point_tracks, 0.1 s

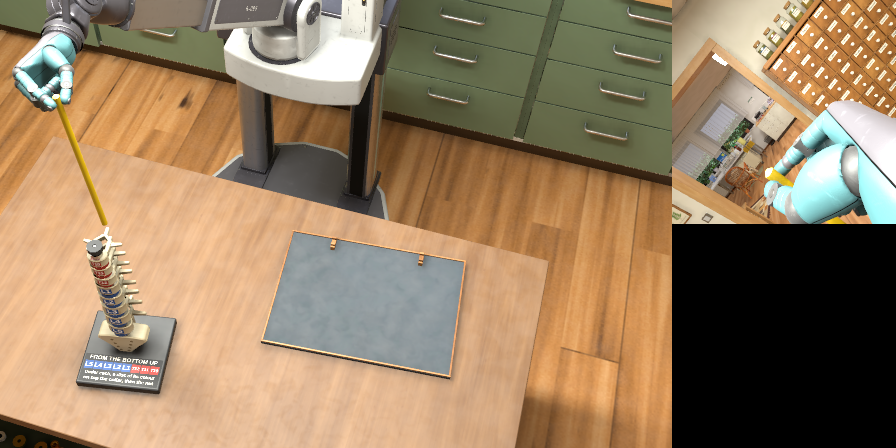R -408 -181 1272, 56 68 -48, -83 46 -31, 0, tips 16 39 122, 17 59 121, 7 32 70, -8 28 64, -17 31 56. Base. Camera 1615, 3 -60 -80
0: (25.4, 51.9, 1.330)
1: (63.4, 96.5, 1.275)
2: (50.7, 102.2, 1.269)
3: (0.016, 0.039, 0.122)
4: (0.017, 0.059, 0.121)
5: (0.007, 0.032, 0.070)
6: (-0.008, 0.028, 0.064)
7: (-0.017, 0.031, 0.056)
base: (0.000, 0.000, 0.000)

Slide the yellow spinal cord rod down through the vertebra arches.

0: (23.8, 53.4, 1.331)
1: (61.4, 98.1, 1.276)
2: (48.7, 103.7, 1.270)
3: (0.019, 0.052, 0.117)
4: (0.018, 0.047, 0.118)
6: (-0.008, 0.028, 0.063)
7: (-0.016, 0.031, 0.058)
